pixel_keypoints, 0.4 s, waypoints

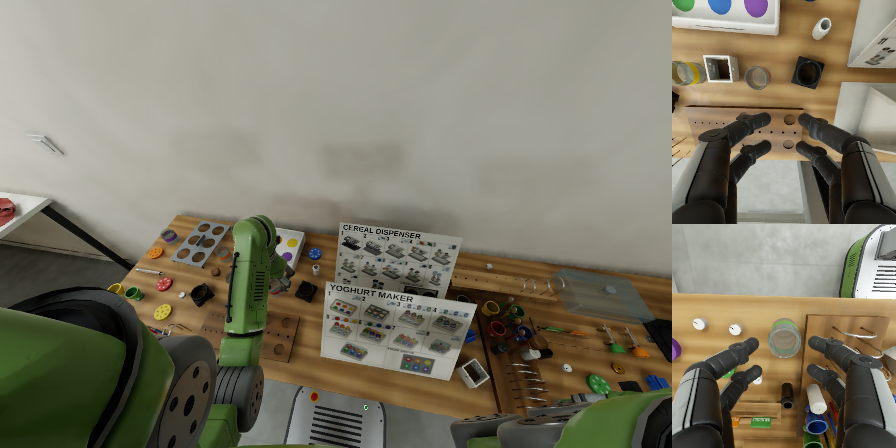R 680 489 586, 0 64 77, -99 -9 7, 54, tips 18 -35 147, 18 35 147, -18 35 147, -18 -35 147. L -187 185 709, 0 64 77, 99 12 -10, 29, tips 18 23 147, 18 -22 146, -18 -22 146, -18 22 146. Base. Camera 876, 0 -64 -77

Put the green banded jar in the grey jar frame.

R785777564759780554727774555t500500500i500500500m500500500r500500500 L432557499449587499431584500t500500499i500500500m500500500r500500500 B500500500
